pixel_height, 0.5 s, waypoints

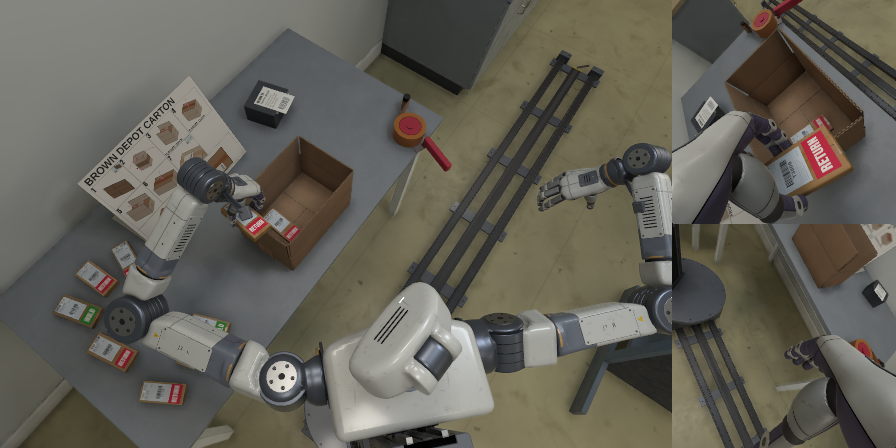R 631 993 488, 18 98 -1, -98 18 6, 96, tips 15 -12 123, 21 106 124, 4 107 125, -12 107 122, -28 104 102. L -193 956 439, -16 97 -19, -63 -25 -74, 53, tips 15 -9 125, 24 -77 125, 6 -77 125, -10 -42 56, -22 -42 51. Base. Camera 1227, 3 92 40, 100 -3 0

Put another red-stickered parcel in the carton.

R565205234500500500500t500500500i500500501m500500500r500500500l499500500 L288170253494495506485t501484499i499508499m500507498r500501501l501501501 B500500500
